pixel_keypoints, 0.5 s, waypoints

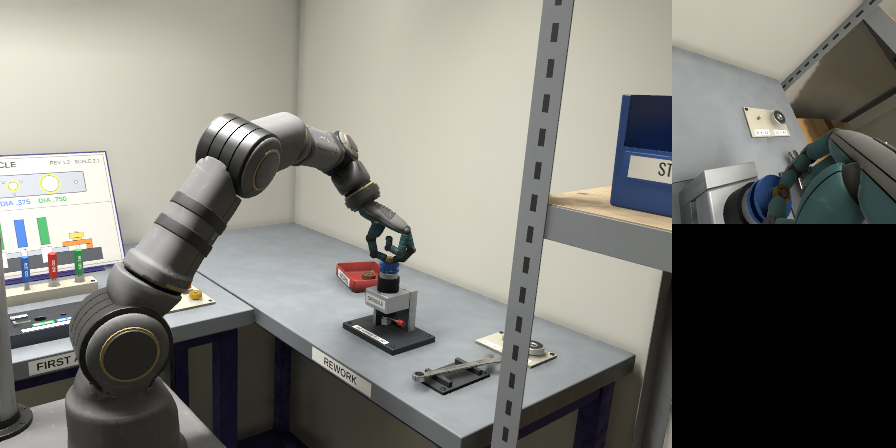R 96 70 1090, -5 97 25, 95 12 -29, 3, tips 14 28 90, 16 49 91, 6 38 53. Base. Camera 466, 4 -97 -24

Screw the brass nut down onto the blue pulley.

R558459502547559490559556512t500497499i500503499m500500500 B500500500
